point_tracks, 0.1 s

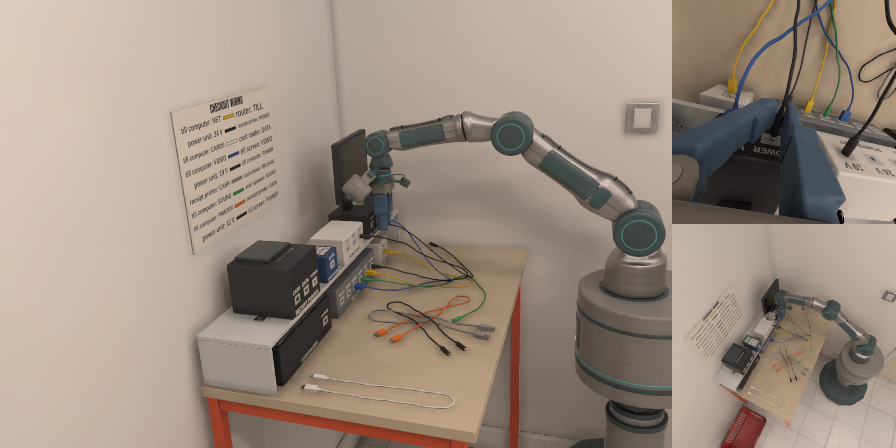R 141 6 1907, 6 96 26, -37 27 -89, 10. Base. Camera 1594, -8 -95 -31
0: (380.2, 185.8, 1.876)
1: (383.4, 223.5, 1.920)
2: (380.3, 226.2, 1.894)
base: (0.000, 0.000, 0.000)

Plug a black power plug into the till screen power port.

0: (379.4, 186.2, 1.877)
1: (382.4, 224.0, 1.920)
2: (379.8, 226.3, 1.897)
